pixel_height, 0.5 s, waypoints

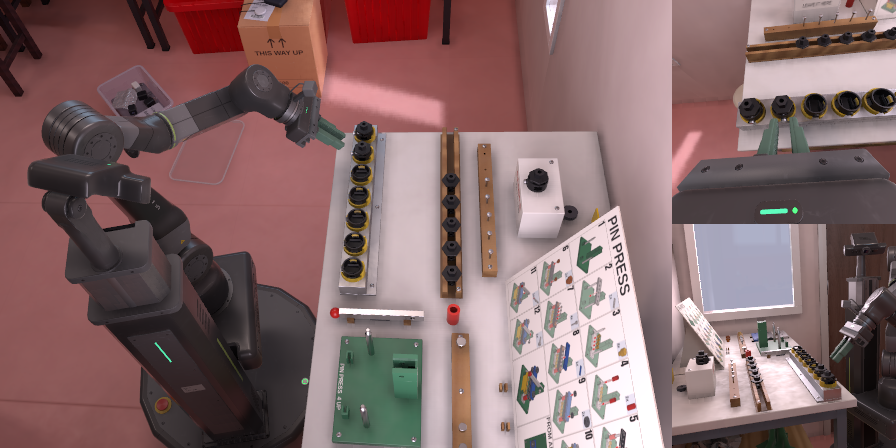R -110 1061 949, 69 72 -6, -8 0 -100, 16. Base. Camera 1155, -9 82 56, 99 11 0

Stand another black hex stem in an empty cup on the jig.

R385146101503501538515 B500500500
